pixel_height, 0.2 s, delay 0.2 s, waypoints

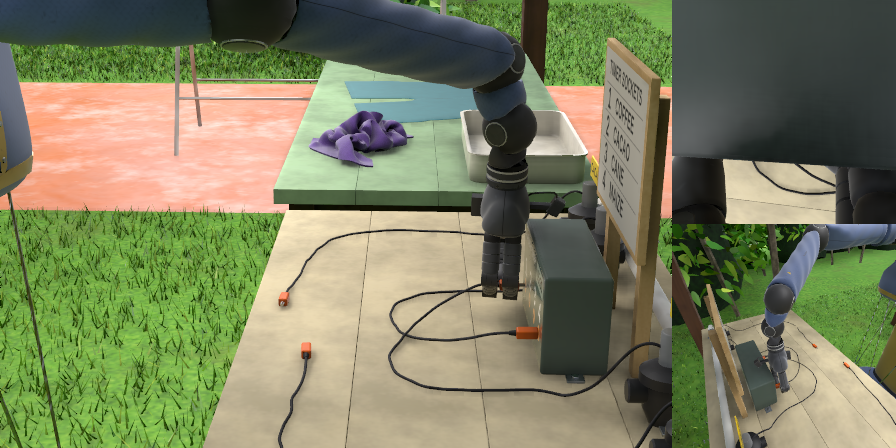R 248 623 1591, 2 99 16, -19 16 -97, 6, tips 0 -17 159, 15 13 161, -15 11 160. Camera 664, 0 31 95, 100 1 0

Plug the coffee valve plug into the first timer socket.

R510287040500500500494t500518490i500484492m500487493
